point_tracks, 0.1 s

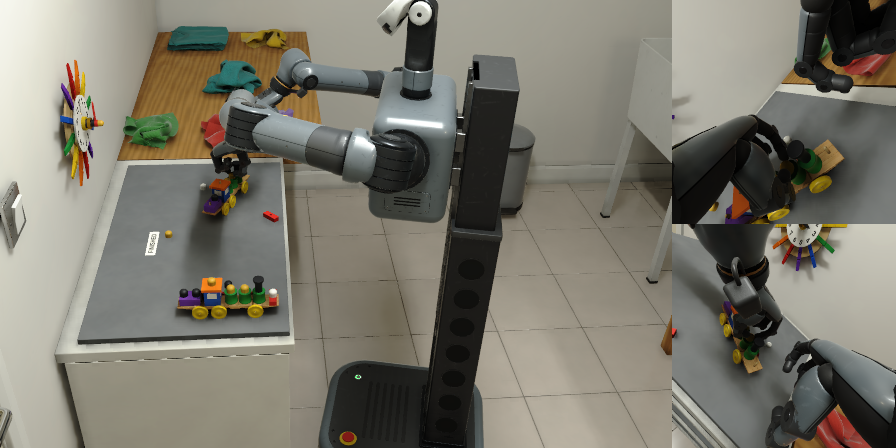R -208 -244 2047, -3 83 55, -97 12 -23, 31, tips 17 14 109, 27 79 109, 6 44 75, -13 40 66. L -283 -130 1977, -3 83 56, 95 20 -25, 4, tips 17 -31 108, 25 -57 109, 6 -45 63, -14 -42 56. Base. Camera 1073, 3 -83 -55
0: (259.0, 95.0, 1.980)
1: (269.3, 134.2, 2.053)
2: (251.2, 135.9, 2.041)
3: (0.017, 0.014, 0.109)
4: (0.027, 0.079, 0.109)
5: (0.006, 0.044, 0.075)
6: (-0.013, 0.040, 0.066)
10: (227.1, 134.5, 1.910)
11: (233.6, 175.4, 1.974)
12: (225.5, 173.8, 1.980)
13: (0.017, -0.031, 0.108)
14: (0.025, -0.057, 0.109)
15: (0.006, -0.045, 0.063)
16: (-0.014, -0.042, 0.056)
base: (0.000, 0.000, 0.000)

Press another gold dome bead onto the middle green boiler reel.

0: (259.1, 95.0, 1.980)
1: (269.5, 134.2, 2.053)
2: (251.2, 136.0, 2.041)
4: (0.026, 0.079, 0.109)
10: (227.3, 135.0, 1.911)
11: (233.2, 175.8, 1.975)
12: (226.4, 174.5, 1.980)
13: (0.019, -0.041, 0.103)
14: (0.024, -0.048, 0.103)
15: (0.006, -0.045, 0.064)
16: (-0.013, -0.042, 0.056)
